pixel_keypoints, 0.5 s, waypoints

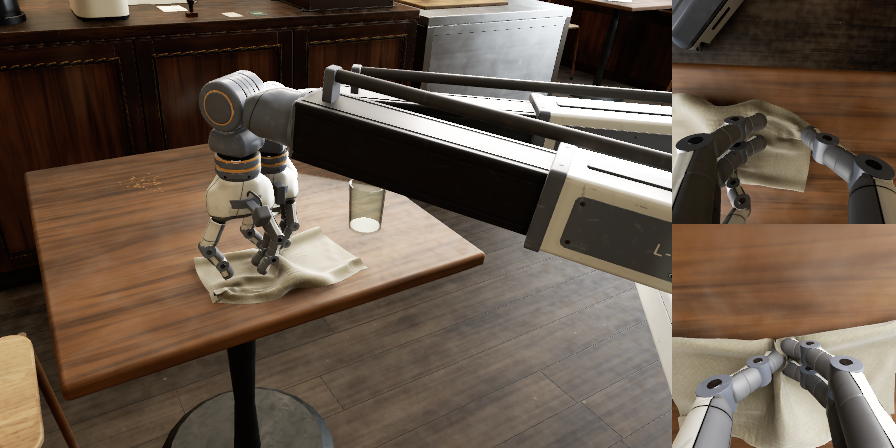R -112 36 950, -4 86 50, 87 -21 44, 0, tips 0 -9 145, 12 5 147, -12 5 146. L -134 59 804, -4 87 50, -88 21 -43, 32, tips 0 25 145, 12 -24 147, -12 -24 146. Camera 1269, 4 -86 -50

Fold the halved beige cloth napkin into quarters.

R439434507430530501441527502t500513495i500491496m500492497 L415443519404558519433546516t500500500i500500500m500500500
